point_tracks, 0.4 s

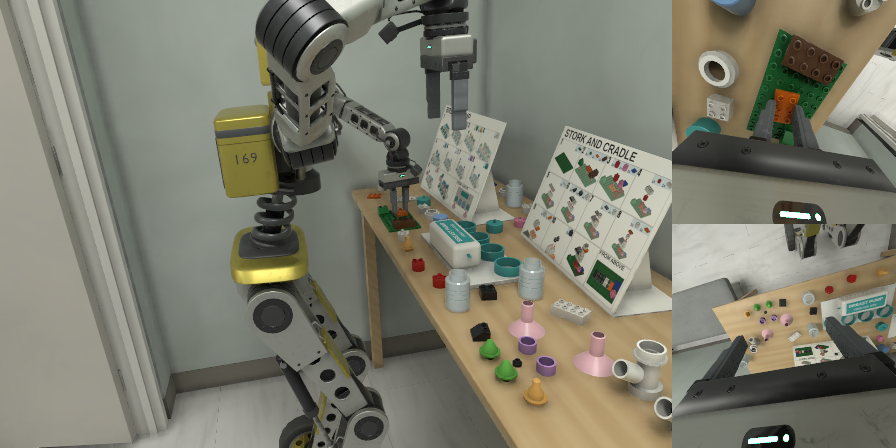R 175 -173 794, 9 93 36, -12 -35 93, 110. L 194 -49 1506, 9 93 36, -95 19 -26, 24. Base. Camera 552, -9 -93 -36
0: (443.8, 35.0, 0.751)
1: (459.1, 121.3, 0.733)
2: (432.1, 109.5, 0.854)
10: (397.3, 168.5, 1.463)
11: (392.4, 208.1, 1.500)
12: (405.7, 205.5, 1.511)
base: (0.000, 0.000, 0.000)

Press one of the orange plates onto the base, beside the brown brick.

0: (443.8, 35.1, 0.751)
1: (459.1, 121.4, 0.733)
2: (432.1, 109.6, 0.854)
10: (395.8, 172.4, 1.455)
11: (392.0, 211.5, 1.497)
12: (403.1, 210.1, 1.500)
